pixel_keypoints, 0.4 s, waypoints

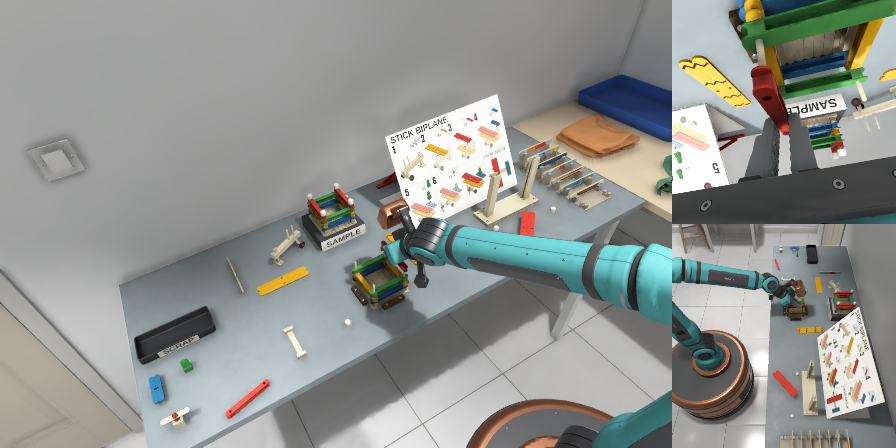R 143 66 1087, -27 13 95, -87 38 -30, 11. Base. Camera 902, -9 -73 -67

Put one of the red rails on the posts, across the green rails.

R574535508557538505551543508 B500500500
